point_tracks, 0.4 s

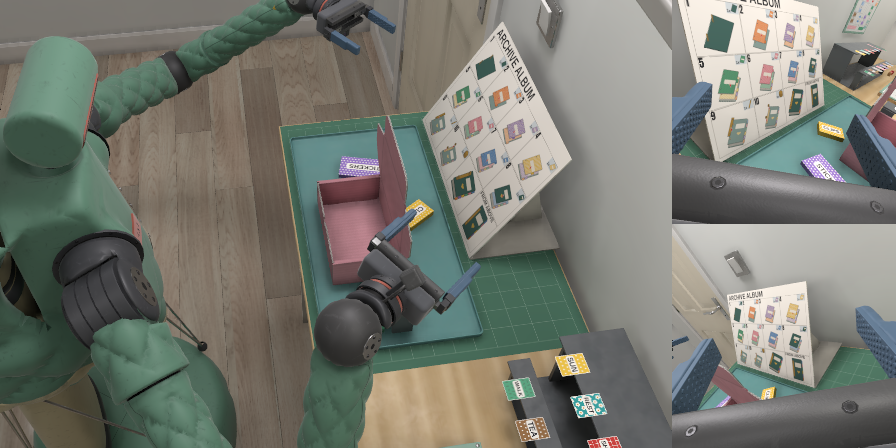R 150 30 1088, 65 -53 54, 73 64 -24, 110. L 81 -408 1648, 73 57 -38, -68 52 -52, 110. Base. Camera 1217, 0 -64 -77
0: (388.3, 292.0, 1.023)
1: (405.1, 214.8, 1.104)
2: (473.4, 273.1, 1.073)
10: (332.0, 11.5, 1.693)
11: (352.1, 48.4, 1.613)
12: (390.7, 25.5, 1.682)
base: (0.000, 0.000, 0.000)

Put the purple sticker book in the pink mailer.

0: (389.2, 293.4, 1.023)
1: (406.0, 216.1, 1.103)
2: (474.3, 274.5, 1.073)
10: (332.7, 11.8, 1.692)
11: (352.8, 49.0, 1.613)
12: (391.4, 26.1, 1.681)
base: (-0.002, 0.008, -0.017)
